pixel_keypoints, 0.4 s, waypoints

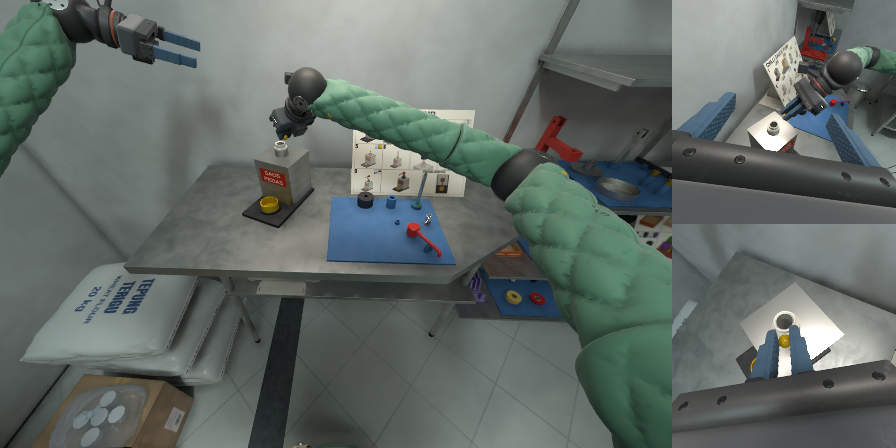R -155 -268 725, -44 15 89, 78 -42 46, 14. L -330 -394 556, 90 4 44, 27 74 -61, 110. Base. Camera 540, 0 -74 -68

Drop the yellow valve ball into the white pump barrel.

R454331537440364536446362527 L290213500354257500359231500
